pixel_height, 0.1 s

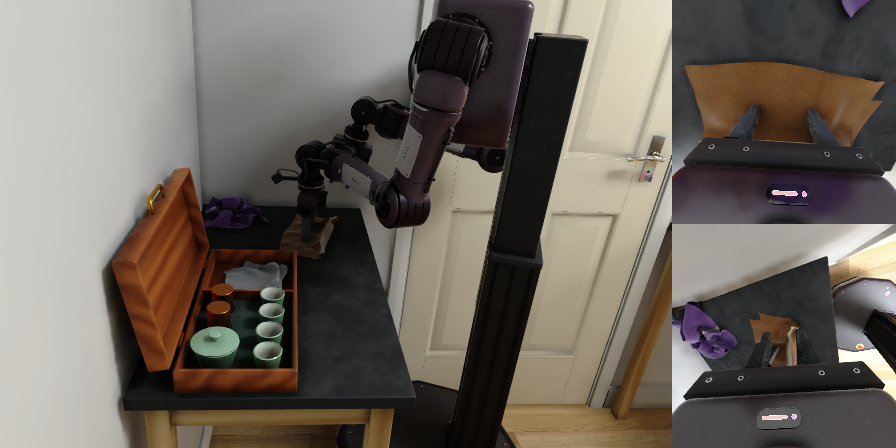R 42 482 1352, -25 97 3, 96 25 -13, 37. L -38 584 1229, 0 100 0, 13 0 99, 69. Base. Camera 600, 3 41 91, 100 -6 0

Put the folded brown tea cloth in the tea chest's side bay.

R339180118 L307231014 B500500500
